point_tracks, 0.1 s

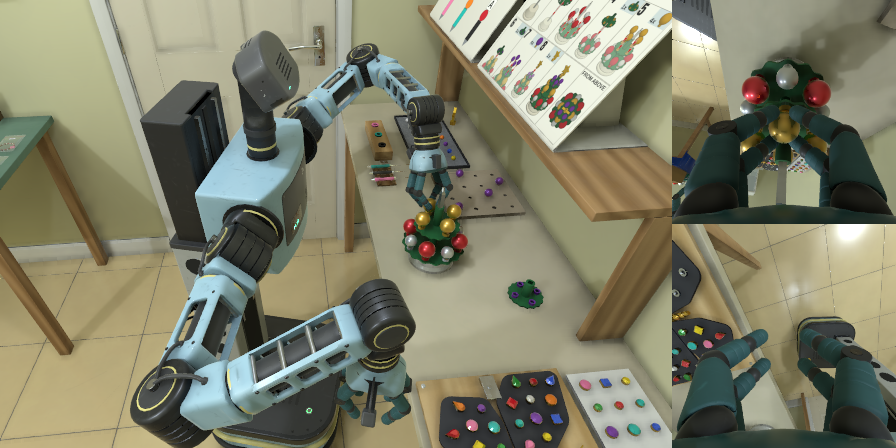R 57 279 691, 0 76 65, -98 -12 14, 32, tips 19 -24 131, 19 24 131, -19 23 131, -19 -24 131. L 230 -52 1087, 11 95 30, 94 -20 28, 9, tips 19 13 129, 19 -12 130, -19 -13 130, -19 13 130. Base. Camera 1601, 0 -76 -65
0: (376.0, 359.3, 0.612)
1: (388.1, 405.2, 0.687)
2: (355.0, 399.2, 0.695)
3: (0.019, -0.024, 0.131)
4: (0.019, 0.024, 0.131)
5: (-0.019, 0.023, 0.131)
6: (-0.019, -0.024, 0.131)
10: (426.5, 152.9, 1.051)
11: (433.9, 200.6, 1.091)
12: (423.5, 202.7, 1.083)
13: (0.019, 0.013, 0.129)
14: (0.019, -0.012, 0.130)
15: (-0.019, -0.013, 0.130)
16: (-0.019, 0.013, 0.130)
base: (0.000, 0.000, 0.000)

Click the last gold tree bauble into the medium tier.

0: (377.4, 359.6, 0.612)
1: (389.1, 405.5, 0.687)
2: (356.2, 399.6, 0.694)
3: (0.018, -0.023, 0.131)
6: (-0.019, -0.023, 0.131)
10: (427.1, 152.3, 1.049)
11: (432.3, 200.3, 1.089)
12: (425.2, 201.8, 1.083)
13: (0.018, 0.006, 0.127)
14: (0.020, 0.001, 0.124)
15: (-0.018, 0.002, 0.124)
16: (-0.018, -0.004, 0.123)
